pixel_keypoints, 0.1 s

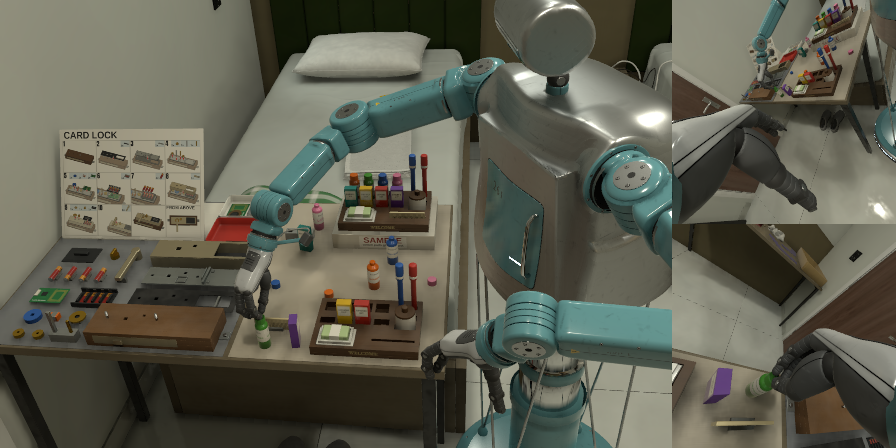R -164 184 1477, 9 83 55, -59 49 -64, 1, tips 15 40 123, 23 56 124, 6 57 124. L 197 247 1060, 9 83 56, 72 33 -61, 96, tips 15 12 123, 21 -106 124, 4 -106 125. Base. Camera 1854, -9 -83 -55

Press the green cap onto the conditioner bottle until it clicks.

R413560499429618504415636494t500488502i501512501m500509501 L629652500 B500500500
